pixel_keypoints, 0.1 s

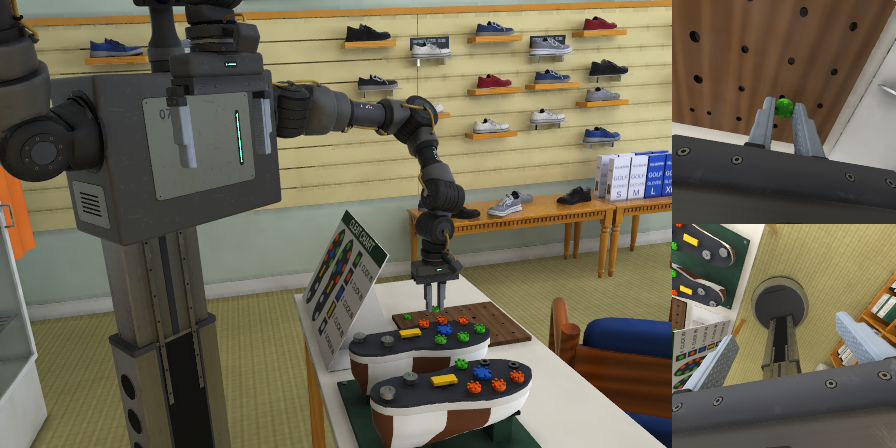R -141 -95 661, 5 96 28, -65 24 -72, 110. L 252 208 1299, 5 96 28, -98 11 -18, 21. Base. Camera 1442, -5 -96 -28

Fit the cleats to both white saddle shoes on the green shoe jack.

R381246499 L601537455597606459604605456 B500500500
